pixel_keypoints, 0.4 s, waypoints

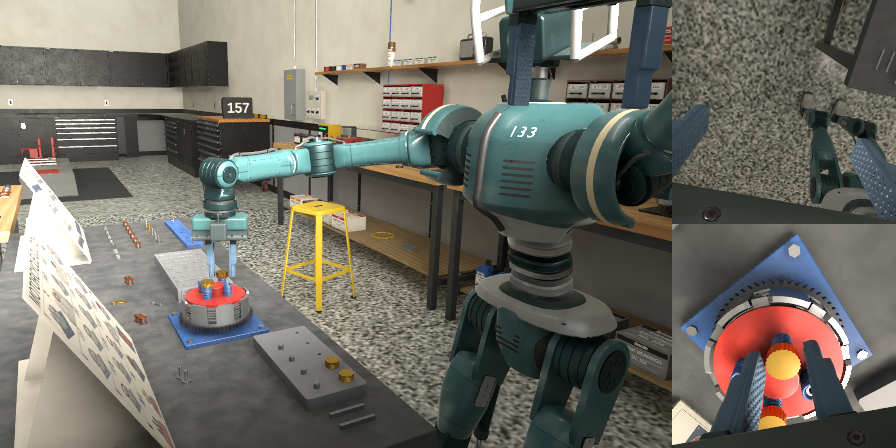R -241 100 1123, -1 97 23, 100 -1 9, 31. L 206 -115 463, -1 97 23, -46 -21 86, 110. Base. Camera 1355, 1 -97 -23

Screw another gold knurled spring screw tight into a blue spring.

R383485500377572484394563516 L749110500 B500500500
